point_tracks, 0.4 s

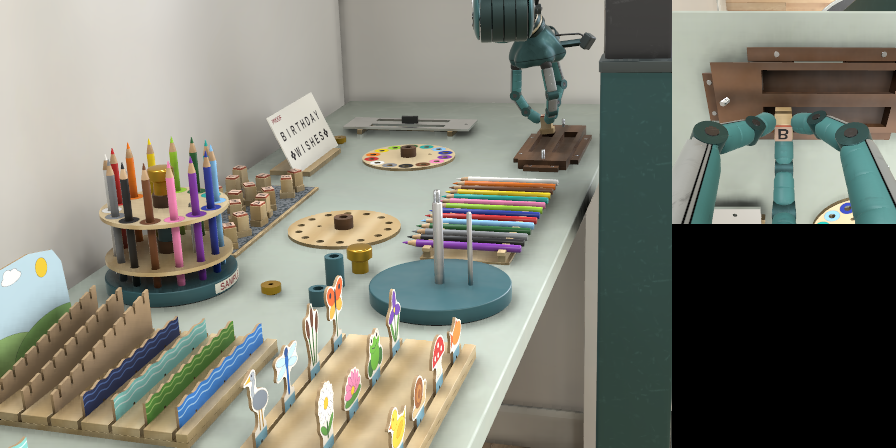R 376 -197 2010, 19 95 26, -75 31 -59, 17, tips 0 -18 152, 14 8 152, -13 8 152. Base. Camera 515, -6 -95 -31
0: (535.0, 46.9, 1.978)
1: (550.9, 110.4, 2.021)
2: (537.9, 115.6, 1.999)
3: (0.000, -0.018, 0.152)
4: (0.014, 0.008, 0.152)
5: (-0.013, 0.008, 0.152)
base: (0.000, 0.000, 0.000)

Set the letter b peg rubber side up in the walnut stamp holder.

0: (535.6, 46.3, 1.982)
1: (548.7, 110.7, 2.020)
2: (541.3, 113.7, 2.008)
3: (0.000, -0.010, 0.149)
4: (0.007, 0.001, 0.148)
5: (-0.008, 0.005, 0.150)
